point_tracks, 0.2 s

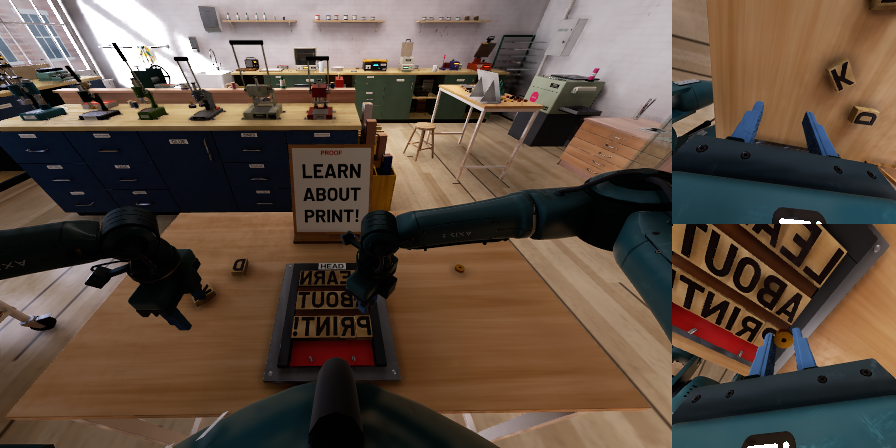R 72 175 503, 0 76 64, 67 -48 57, 24. L -294 173 455, 0 77 64, -2 -64 77, 55. Base. Head 0 40. Camera 534, 0 -77 -64
0: (372.8, 266.9, 0.425)
1: (361.0, 307.9, 0.490)
2: (372.7, 294.5, 0.515)
10: (161.2, 270.8, 0.379)
11: (198.9, 291.8, 0.484)
12: (181.1, 326.4, 0.427)
base: (0.000, 0.000, 0.000)
head: (0.000, 0.700)

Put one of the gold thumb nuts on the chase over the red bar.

0: (347.0, 284.8, 0.395)
1: (340.8, 326.1, 0.459)
2: (349.0, 310.6, 0.485)
10: (161.1, 270.9, 0.378)
11: (198.9, 291.9, 0.484)
12: (181.1, 326.5, 0.427)
